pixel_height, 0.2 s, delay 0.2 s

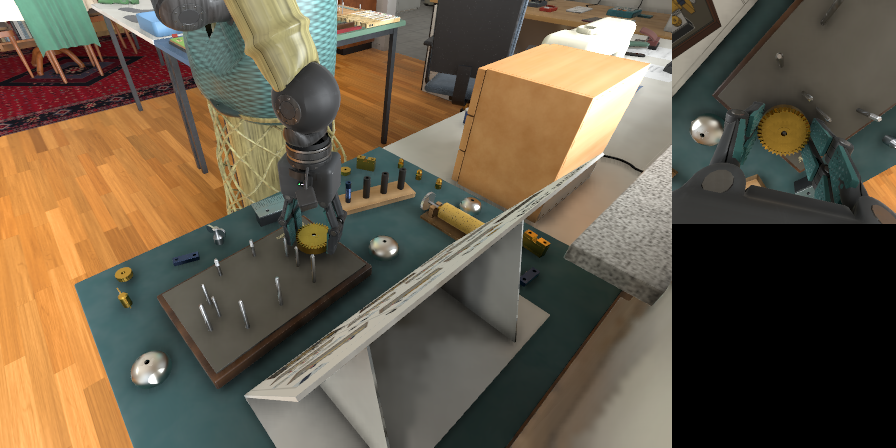R -40 407 448, 0 100 0, -95 0 30, 60. Base. Camera 470, 0 65 76, 100 1 0

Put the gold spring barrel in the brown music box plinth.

R313237051500500500491 B500500500
